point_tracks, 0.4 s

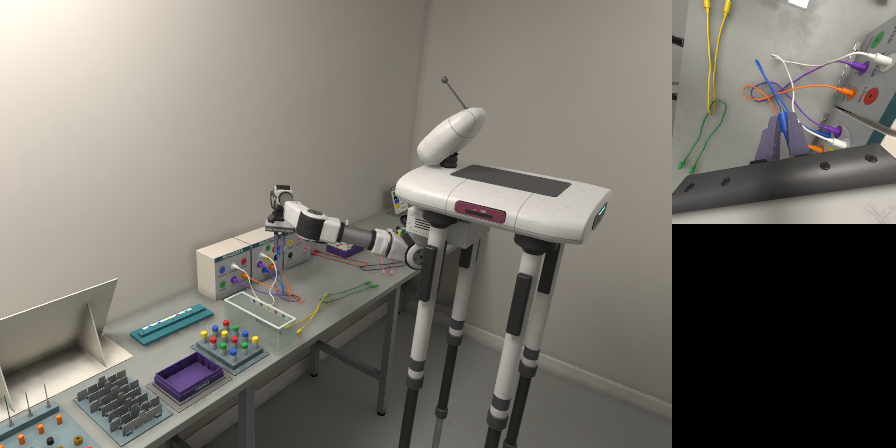R -225 102 1897, -7 99 14, -99 -9 8, 12. Base. Camera 966, 6 -93 -35
0: (279.9, 218.8, 1.880)
1: (282.1, 249.1, 1.896)
2: (274.2, 248.4, 1.898)
base: (0.000, 0.000, 0.000)

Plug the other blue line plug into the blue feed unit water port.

0: (269.0, 222.6, 1.837)
1: (263.0, 252.9, 1.852)
2: (260.4, 251.1, 1.866)
